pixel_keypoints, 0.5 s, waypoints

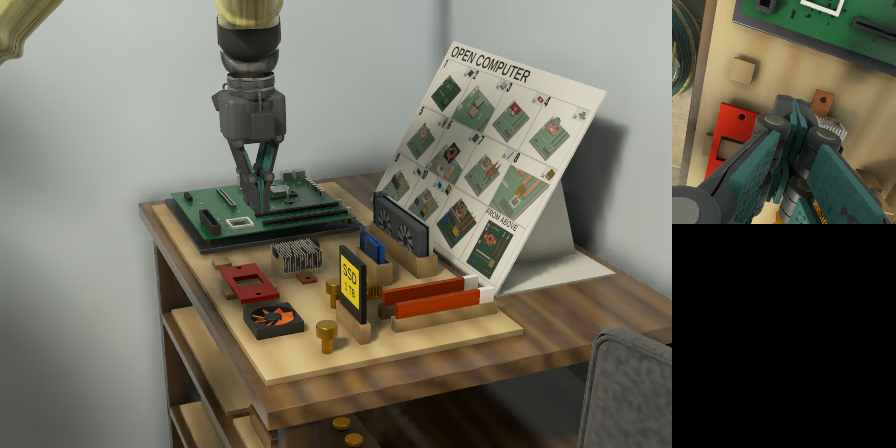R -111 -39 1354, 1 94 35, 93 -14 35, 0. Camera 544, -1 -94 -35

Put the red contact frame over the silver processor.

R409352464384488457443475474
